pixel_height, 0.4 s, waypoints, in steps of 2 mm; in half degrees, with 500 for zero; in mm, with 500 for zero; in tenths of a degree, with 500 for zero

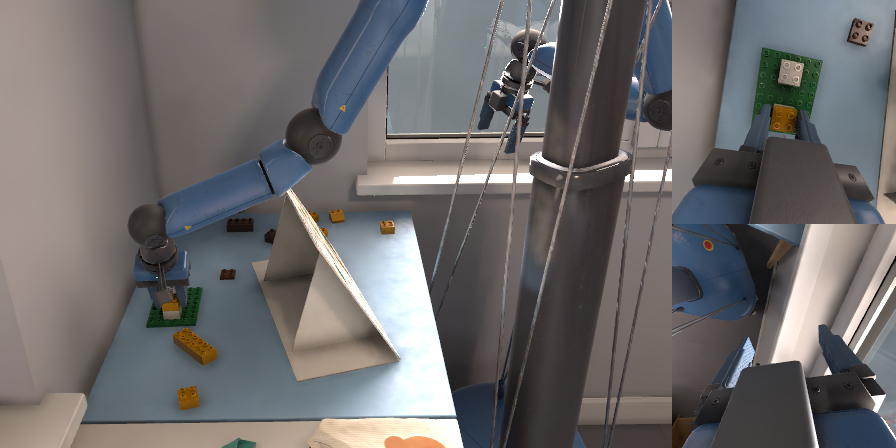R 369 606 1580, -17 97 17, -45 -23 86, 94. L -330 785 1181, -3 93 38, 100 0 7, 38. Base. Camera 1570, 0 47 88, 100 1 0

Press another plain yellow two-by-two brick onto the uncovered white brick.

R497135482 L170297393 B500500500
